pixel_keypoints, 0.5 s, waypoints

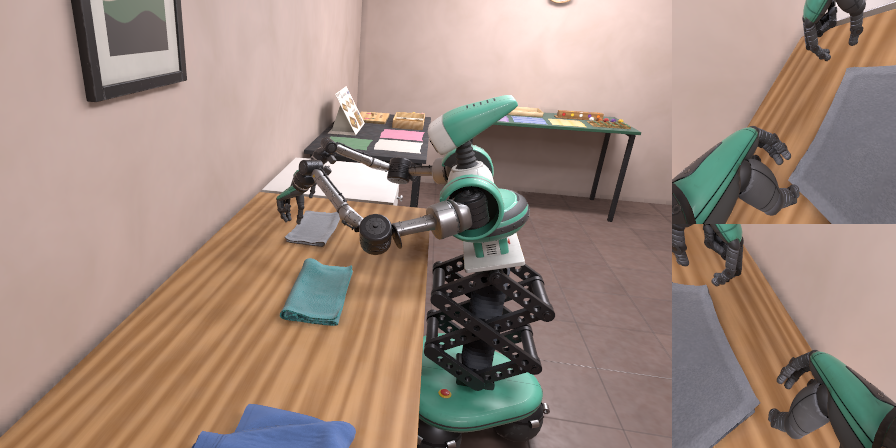R -126 -112 1973, -2 91 42, -95 12 -29, 36, tips 15 21 124, 24 72 126, 7 72 125, -10 40 66, -22 39 59. L -150 -17 1733, 1 96 28, 77 17 -61, 36, tips 15 -21 124, 24 -72 125, 6 -73 125, -10 -40 66, -22 -39 60. Base. Camera 1540, 3 -92 -39

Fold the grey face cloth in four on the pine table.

R472412499477453504464457493t500500500i500500500m500500500r500500500l500500500 L467435505471488498462481509t500500500i500500500m500500500r500500500l501500499 B500500500
